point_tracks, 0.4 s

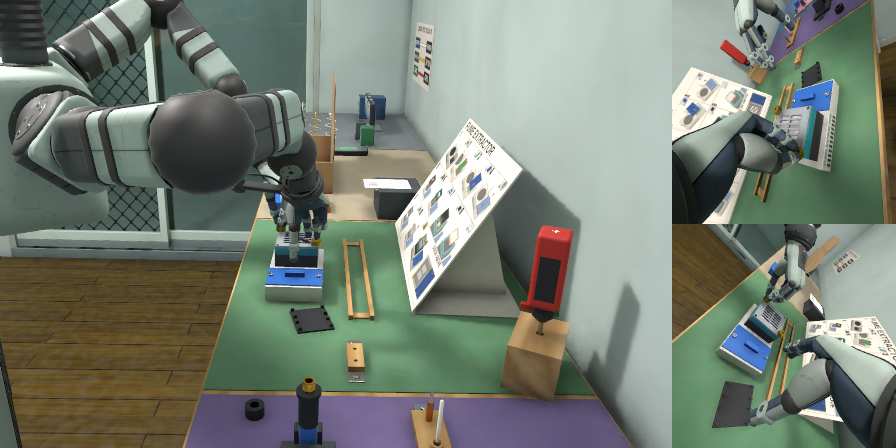R -52 32 917, -3 93 37, 26 -35 90, 81, tips 13 -10 103, 20 90 104, 5 90 105, -8 34 55. L -109 -7 1113, -2 93 36, -77 -24 59, 0, tips 12 -32 104, 19 -44 105, 5 -46 105, -8 -34 55. Base. Camera 495, 3 -93 -36
0: (303.4, 171.7, 0.873)
1: (292.7, 255.4, 0.872)
2: (312.0, 231.6, 0.963)
3: (0.013, -0.010, 0.103)
4: (0.020, 0.090, 0.104)
5: (0.005, 0.090, 0.105)
6: (-0.008, 0.034, 0.055)
10: (278.6, 159.8, 1.070)
11: (275.7, 218.0, 1.119)
12: (283.2, 220.5, 1.107)
13: (0.012, -0.032, 0.104)
14: (0.019, -0.044, 0.105)
15: (0.005, -0.046, 0.105)
16: (-0.008, -0.034, 0.055)
base: (0.000, 0.000, 0.000)

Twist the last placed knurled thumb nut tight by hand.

0: (304.4, 172.0, 0.873)
1: (293.6, 255.8, 0.872)
2: (312.8, 232.0, 0.963)
10: (279.8, 164.7, 1.076)
11: (281.5, 220.9, 1.133)
12: (279.6, 226.2, 1.106)
14: (0.022, -0.053, 0.108)
15: (0.005, -0.051, 0.107)
